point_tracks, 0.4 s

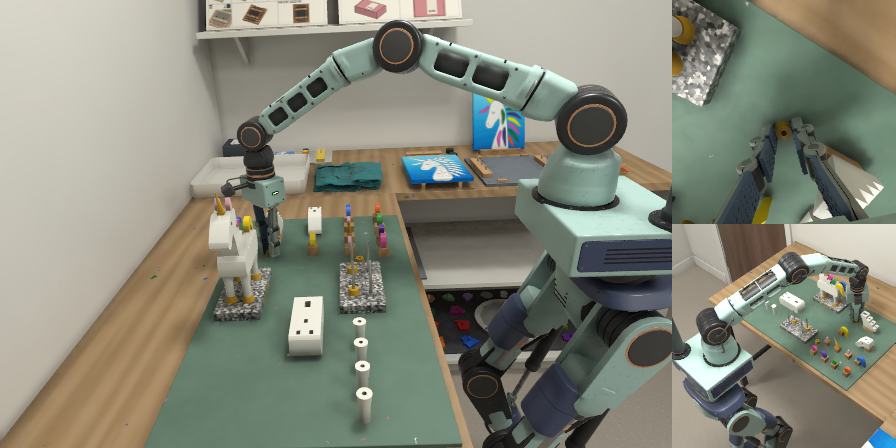R -162 56 1124, 5 91 42, -70 -27 66, 22. Base. Camera 547, -4 -91 -42
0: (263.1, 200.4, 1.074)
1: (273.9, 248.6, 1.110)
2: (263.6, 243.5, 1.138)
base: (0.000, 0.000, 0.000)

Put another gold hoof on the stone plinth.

0: (262.8, 198.0, 1.071)
1: (272.9, 246.0, 1.110)
2: (264.0, 241.7, 1.133)
